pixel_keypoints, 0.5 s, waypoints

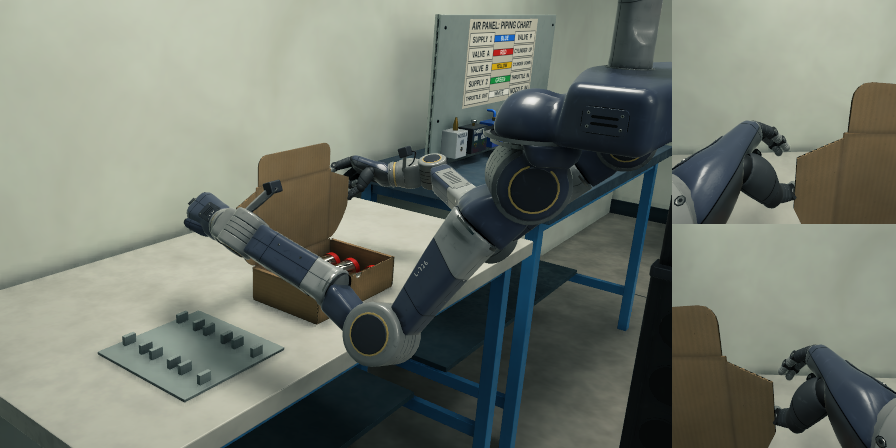R -5 -84 1664, -81 59 -2, -52 -69 50, 45, tips 11 17 124, 23 77 125, 6 77 125, -10 40 66, -22 39 59. L -230 -5 1393, 0 29 96, 77 61 -19, 45, tips 13 -17 124, 23 -77 126, 6 -78 125, -10 -40 66, -21 -39 59. Base. Camera 610, 4 -95 -31

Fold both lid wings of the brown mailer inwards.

R544405476509463467494438478t507498501i500501500m500500500r500500500l500500499 L396464497422505497391481497t504501501i500500500m500500500r500500500l501500500 B500500500
